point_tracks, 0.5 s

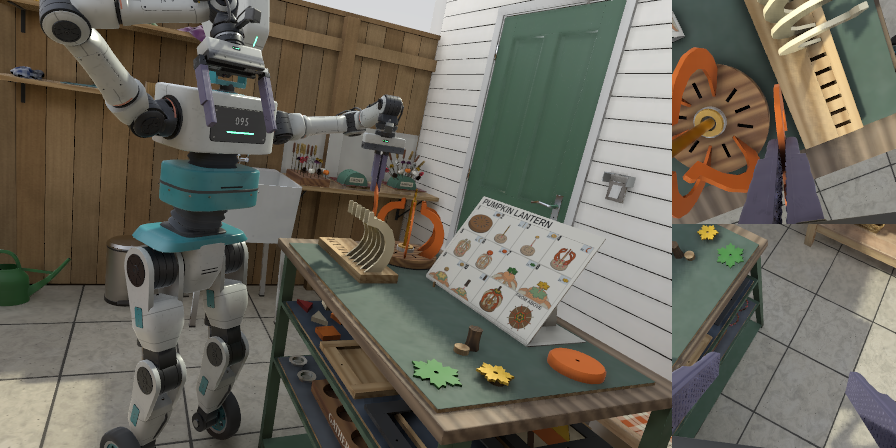R -190 -205 955, 19 97 -15, -74 4 -68, 128. L 127 -117 1515, -16 96 23, -98 -12 -17, 5. Base. Camera 459, 16 -96 -24
0: (232.1, 67.4, 0.972)
1: (271.6, 125.5, 1.005)
2: (208.0, 117.8, 0.905)
10: (381.1, 149.4, 1.487)
11: (370.6, 186.0, 1.513)
12: (378.1, 187.0, 1.517)
base: (0.000, 0.000, 0.000)

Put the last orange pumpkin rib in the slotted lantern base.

0: (232.2, 67.4, 0.972)
1: (271.7, 125.5, 1.005)
2: (208.0, 117.9, 0.905)
10: (398.4, 156.4, 1.486)
11: (389.3, 192.8, 1.521)
12: (393.8, 194.2, 1.507)
